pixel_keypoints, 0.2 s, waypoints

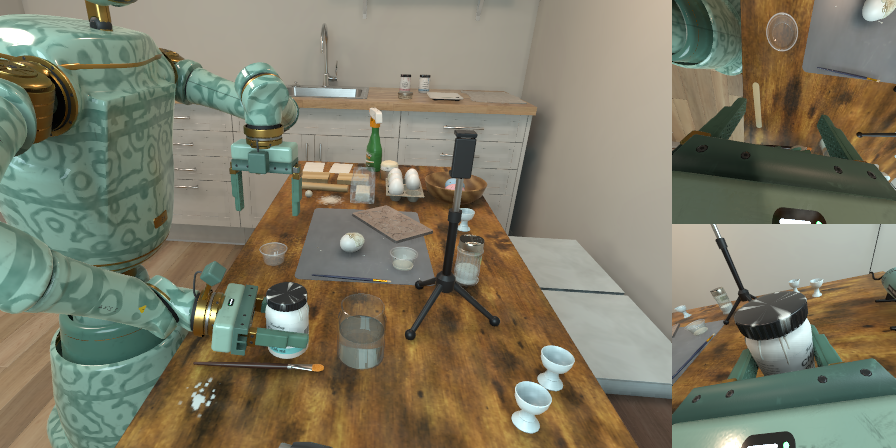R -54 154 649, 98 15 11, 4 41 -91, 61. L -129 -34 806, -2 91 41, 98 9 -15, 100. Camera 482, 2 -91 -41

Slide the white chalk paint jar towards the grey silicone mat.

R383611560455599570459636594 L428377501462475501401468499
